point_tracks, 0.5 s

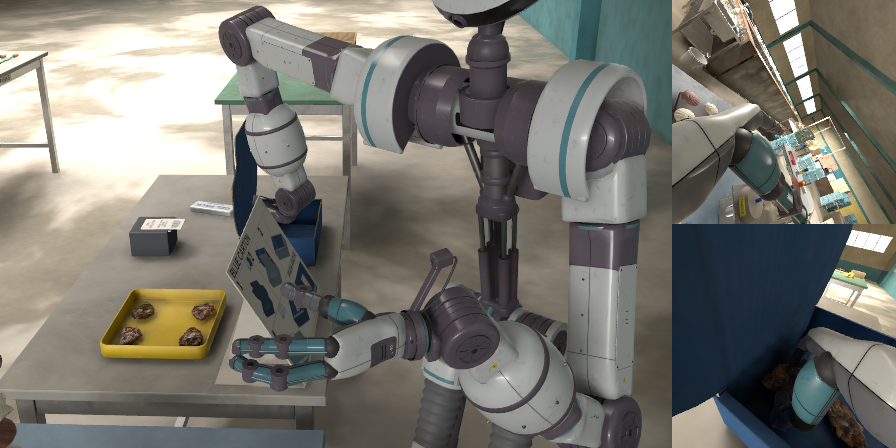R -219 72 2229, -31 90 32, -21 -39 89, 22, tips 25 30 134, 25 89 135, 9 56 79. L -82 121 974, -94 -22 26, 33 -44 83, 119, tips 21 13 152, 30 -130 154, 6 -130 154. Base. Camera 942, -1 -92 -39
0: (270.2, 210.6, 2.190)
1: (259.4, 251.4, 2.210)
2: (257.6, 245.2, 2.248)
3: (0.025, 0.030, 0.134)
4: (0.025, 0.089, 0.135)
5: (0.009, 0.056, 0.079)
10: (360.4, 344.6, 0.943)
11: (290.5, 291.2, 1.032)
12: (245.6, 352.3, 0.917)
13: (0.021, 0.013, 0.152)
14: (0.030, -0.130, 0.154)
15: (0.006, -0.130, 0.154)
base: (0.000, 0.000, 0.000)

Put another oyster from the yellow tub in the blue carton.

0: (272.8, 194.1, 2.171)
1: (258.3, 235.3, 2.183)
2: (258.3, 227.9, 2.234)
3: (0.023, 0.017, 0.141)
4: (0.022, 0.098, 0.143)
5: (0.009, 0.055, 0.084)
10: (360.5, 344.8, 0.943)
11: (290.6, 291.4, 1.032)
12: (245.8, 352.5, 0.916)
